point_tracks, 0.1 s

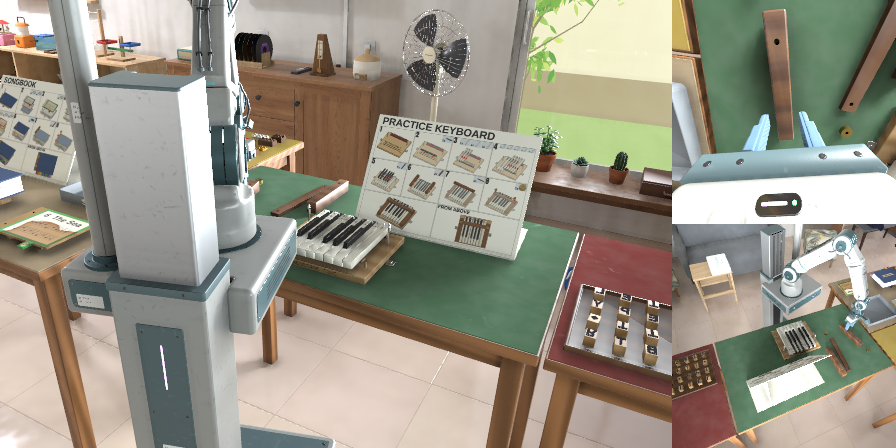R -278 -114 1564, -2 91 42, 96 13 -23, 41. Base. Camera 1431, 2 -90 -43
0: (231.5, 139.2, 1.513)
1: (223.9, 180.2, 1.571)
2: (244.5, 182.6, 1.556)
base: (0.000, 0.000, 0.000)

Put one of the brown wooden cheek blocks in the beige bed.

0: (235.8, 142.6, 1.542)
1: (226.8, 182.6, 1.601)
2: (249.8, 185.3, 1.585)
